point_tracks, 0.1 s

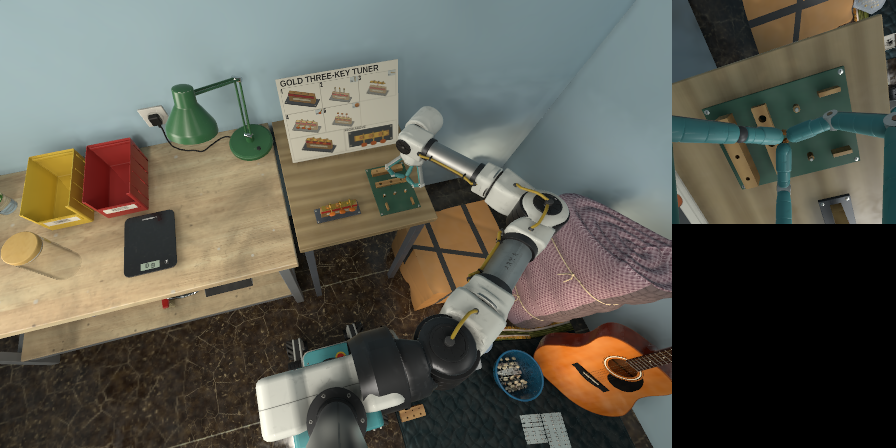R 244 -154 1163, 0 41 91, -54 77 -34, 6, tips 0 -8 166, 9 5 167, -9 5 167. Base. Camera 1051, 0 -41 -91
0: (410.8, 159.9, 1.053)
1: (405.5, 177.0, 1.167)
2: (402.0, 182.3, 1.159)
3: (0.000, -0.008, 0.166)
4: (0.009, 0.005, 0.167)
5: (-0.009, 0.005, 0.167)
base: (0.000, 0.000, 0.000)

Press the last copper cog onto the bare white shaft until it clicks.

0: (394.6, 164.8, 1.037)
1: (391.1, 182.6, 1.150)
2: (387.4, 186.2, 1.144)
3: (0.000, -0.001, 0.162)
4: (-0.001, 0.000, 0.161)
5: (0.001, 0.000, 0.161)
